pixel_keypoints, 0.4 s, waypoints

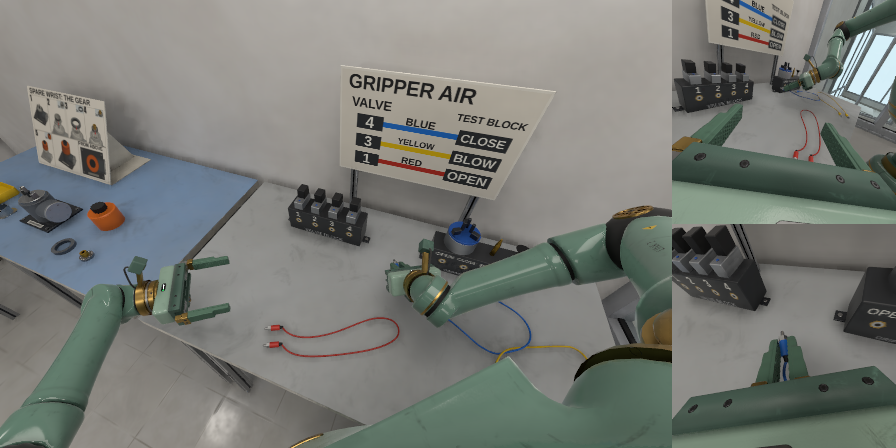R 159 111 691, -12 -13 98, 99 -12 10, 12. L -241 126 575, 96 -15 24, 28 70 -66, 110. Base. Camera 653, 0 -69 -72

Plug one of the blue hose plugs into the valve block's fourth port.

R515566559516546552524547543 L325604500387627500387551500
